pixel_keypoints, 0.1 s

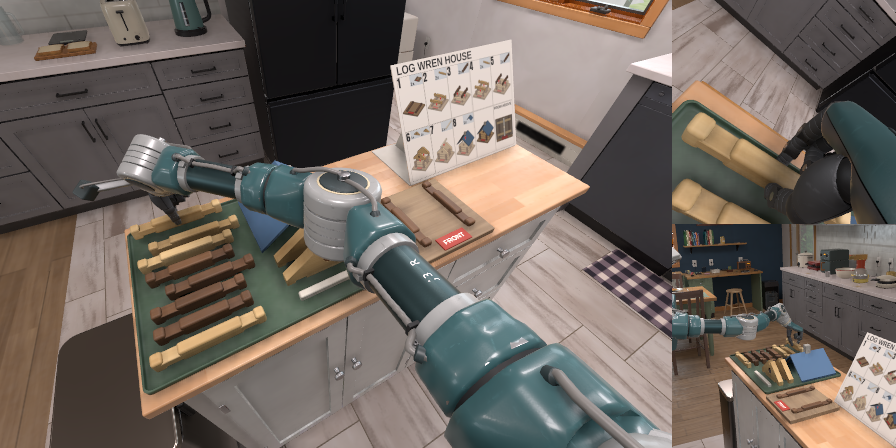R -357 -20 679, 0 69 72, -49 -63 60, 7, tips 15 32 124, 15 63 125, 6 44 68, -10 40 61, -21 40 55. Base. Head -18 46. Camera 1449, 0 -69 -73

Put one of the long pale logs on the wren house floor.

R318399445342474455341466449t501513496i502487496m500500499r500500498l500500499 B500500500 E500500
